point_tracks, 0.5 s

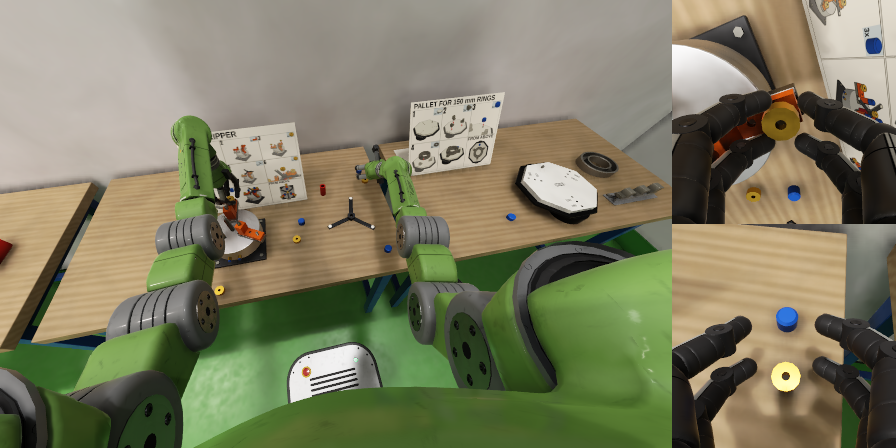R 127 -236 965, -29 -24 93, 93 -31 21, 45, tips 18 -31 146, 18 31 146, -18 31 146, -18 -30 146. L -374 -92 788, 0 56 83, 17 -82 55, 18, tips 18 17 147, 18 -17 147, -18 -14 146, -18 17 147. Base. Camera 741, 0 -56 -83
0: (377.4, 168.6, 0.854)
1: (357.6, 170.1, 0.958)
2: (371.3, 166.2, 0.972)
3: (0.018, -0.031, 0.146)
4: (0.018, 0.031, 0.146)
5: (-0.018, 0.031, 0.146)
6: (-0.018, -0.030, 0.146)
10: (213.3, 171.2, 0.688)
11: (231.0, 192.7, 0.798)
12: (226.3, 200.9, 0.778)
13: (0.018, 0.017, 0.147)
14: (0.018, -0.017, 0.147)
15: (-0.018, -0.014, 0.146)
16: (-0.018, 0.017, 0.147)
base: (0.000, 0.000, 0.000)

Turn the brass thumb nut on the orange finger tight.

6: (-0.018, -0.031, 0.146)
10: (212.3, 170.8, 0.684)
11: (229.7, 192.1, 0.796)
12: (226.6, 200.8, 0.774)
13: (0.018, 0.018, 0.147)
15: (-0.018, -0.022, 0.147)
